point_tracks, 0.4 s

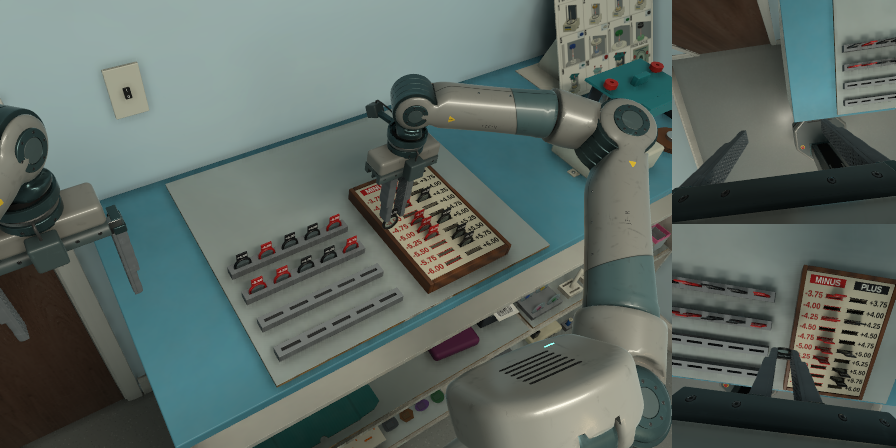R 112 -25 1079, -6 67 74, 86 -35 38, 23. L -322 100 684, -5 67 74, 85 -36 38, 128. Base. Camera 917, 5 -67 -74
0: (400.1, 164.8, 0.990)
1: (382.5, 214.0, 1.071)
2: (400.2, 206.6, 1.087)
10: (45.4, 241.1, 0.595)
11: (136.7, 279.3, 0.712)
12: (14.8, 328.7, 0.655)
base: (0.000, 0.000, 0.000)

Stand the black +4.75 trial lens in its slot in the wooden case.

0: (443.4, 143.2, 1.044)
1: (428.1, 189.6, 1.130)
2: (435.7, 186.4, 1.137)
10: (45.4, 241.0, 0.595)
11: (136.8, 279.3, 0.712)
12: (14.9, 328.7, 0.655)
